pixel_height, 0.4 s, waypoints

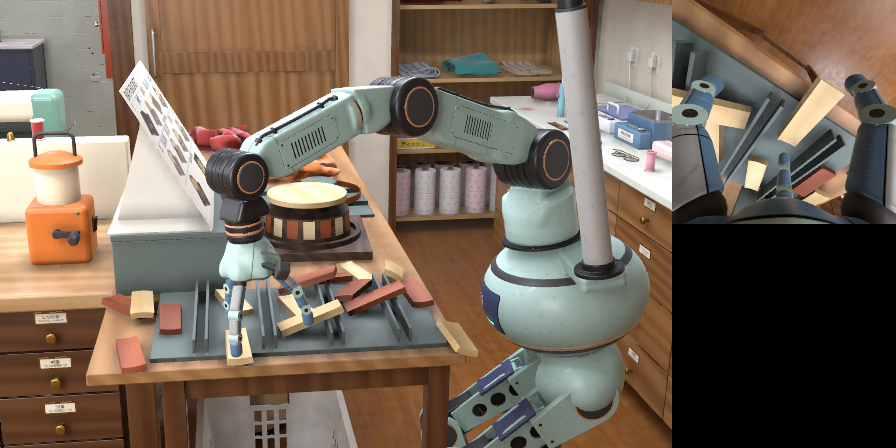R -124 583 1316, 10 99 1, -98 10 -17, 142, tips 0 -79 146, 69 40 147, -69 40 146. Base. Camera 633, 0 30 95, 100 0 0

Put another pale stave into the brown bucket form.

R257339024500500500500t500500500i500500500m500500500 B500500500
